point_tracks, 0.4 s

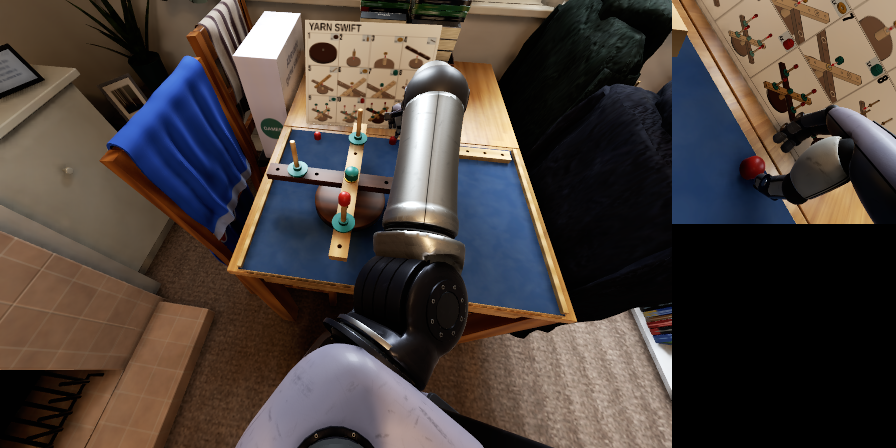R 193 -308 802, 0 51 86, -13 -85 51, 36, tips 12 15 104, 20 64 105, 5 63 105, -8 34 55. Base. Head -52 59. Camera 593, 0 -51 -86
0: (402.6, 93.8, 0.699)
1: (396.0, 134.7, 0.788)
2: (391.7, 123.6, 0.816)
3: (0.012, 0.015, 0.104)
4: (0.020, 0.064, 0.105)
5: (0.005, 0.063, 0.105)
6: (-0.008, 0.034, 0.055)
base: (0.000, 0.000, 0.000)
head: (-0.902, 1.033)

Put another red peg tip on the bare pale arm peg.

0: (401.9, 93.8, 0.700)
1: (395.3, 134.8, 0.789)
2: (391.3, 123.7, 0.817)
3: (0.013, 0.015, 0.104)
5: (0.005, 0.064, 0.105)
head: (-0.902, 1.031)
